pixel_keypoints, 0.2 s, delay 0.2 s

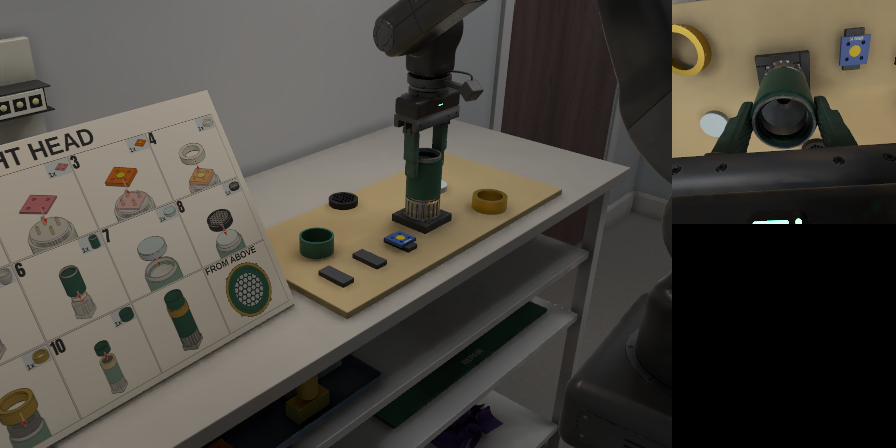R 148 -100 1186, 1 89 45, -71 32 -63, 58. Base. Camera 560, 0 -89 -45

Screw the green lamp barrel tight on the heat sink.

R591305500608412475565408526
